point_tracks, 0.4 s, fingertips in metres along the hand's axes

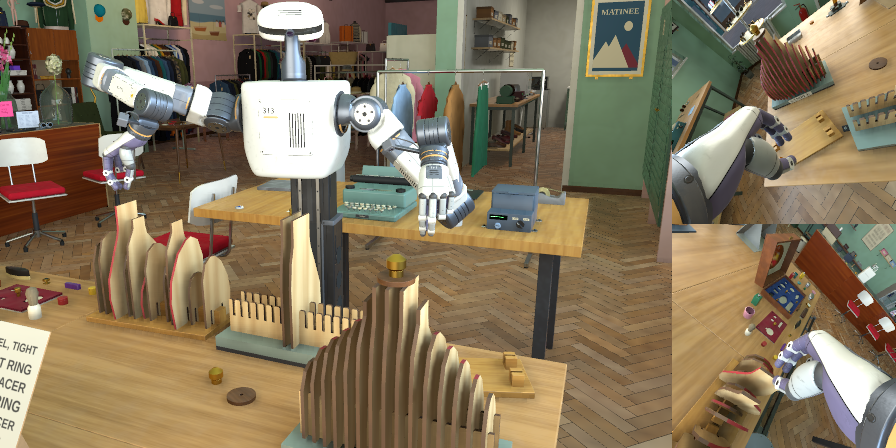R -541 -100 1504, 2 97 25, -96 -5 28, 11, tips 15 34 124, 24 60 125, 7 60 125, -10 40 67, -22 39 60. L 198 8 1304, 1 97 26, 10 -26 96, 23, tips 15 -28 124, 23 -66 126, 6 -66 125, -10 -40 66, -21 -39 59. Base. Camera 637, -1 -97 -26
0: (115.5, 135.7, 1.474)
1: (126.2, 183.6, 1.500)
2: (115.7, 183.2, 1.508)
3 thumb: (0.015, 0.034, 0.124)
4 index: (0.024, 0.060, 0.125)
5 middle: (0.007, 0.060, 0.125)
6 ring: (-0.010, 0.040, 0.067)
7 little: (-0.022, 0.039, 0.060)
10: (427.1, 172.5, 1.273)
11: (425.1, 224.1, 1.325)
12: (425.9, 229.2, 1.284)
13 thumb: (0.015, -0.028, 0.124)
14 index: (0.023, -0.066, 0.126)
15 middle: (0.006, -0.066, 0.125)
16 ring: (-0.010, -0.040, 0.066)
17 little: (-0.021, -0.039, 0.059)
base: (0.000, 0.000, 0.000)

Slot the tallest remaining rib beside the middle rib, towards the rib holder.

0: (115.0, 140.2, 1.480)
1: (125.3, 187.9, 1.504)
2: (115.0, 187.4, 1.514)
5 middle: (0.006, 0.060, 0.125)
7 little: (-0.021, 0.039, 0.059)
10: (427.1, 172.5, 1.273)
11: (425.2, 224.1, 1.325)
12: (426.0, 229.3, 1.284)
13 thumb: (0.015, -0.027, 0.125)
16 ring: (-0.010, -0.040, 0.067)
